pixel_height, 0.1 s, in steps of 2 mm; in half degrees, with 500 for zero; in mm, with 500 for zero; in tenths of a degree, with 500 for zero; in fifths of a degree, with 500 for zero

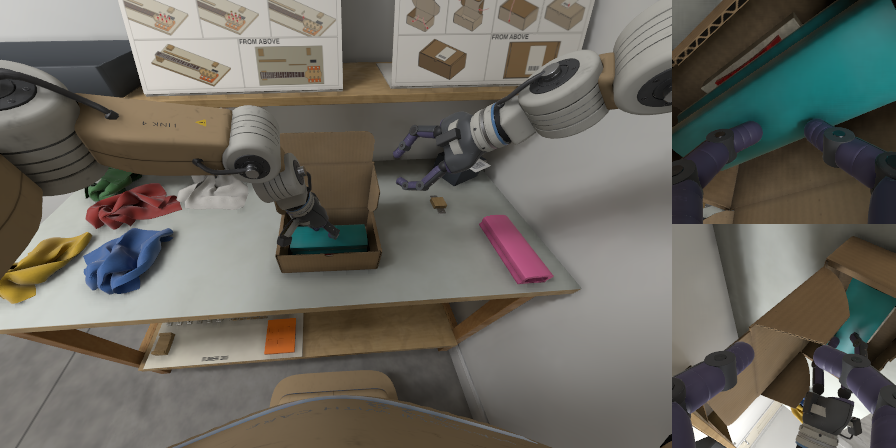R 131 265 383, -54 70 46, 8 58 -81, 40, tips 0 -29 146, 0 28 146. L -34 437 358, 24 92 30, -84 5 53, 28, tips 0 22 145, 0 -23 147. Base. Head -3 49. Camera 1311, 0 75 66, 100 0 0

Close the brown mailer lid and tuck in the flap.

R394147537495506500501t500500500i500500500 L322231435499500500502t500502501i500500500 B500500500
